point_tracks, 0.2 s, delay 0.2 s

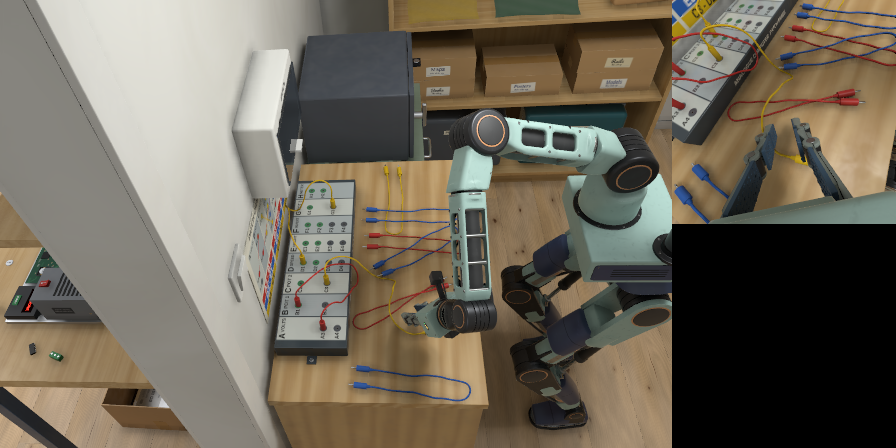R 189 214 1367, -28 14 95, 82 -48 31, 28. Base. Camera 2005, -10 -65 -75
0: (436.1, 313.1, 1.253)
1: (405.9, 317.8, 1.359)
2: (421.6, 307.2, 1.374)
base: (0.000, 0.000, 0.000)

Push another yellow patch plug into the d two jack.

0: (431.8, 306.8, 1.233)
1: (407.7, 315.3, 1.344)
2: (422.4, 302.1, 1.355)
